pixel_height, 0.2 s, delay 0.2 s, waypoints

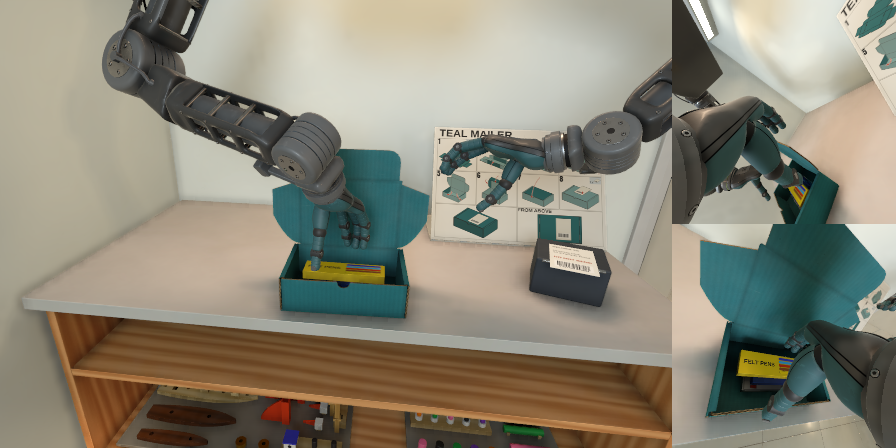R 2 288 609, -1 100 -1, 53 2 85, 96, tips 15 -11 123, 21 104 124, 4 105 125, -13 105 122. L 242 184 678, -62 77 15, 54 55 -64, 77, tips 15 -1 125, 21 -93 126, 4 -93 126, -13 -93 121. Base. Camera 387, 1 36 93, 100 -2 0

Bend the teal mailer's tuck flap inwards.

R316258097497625503499t500501500i500500500m500500500r500500500 L442178210498517518499t500500500i500500500m500500500r500500500 B500500500
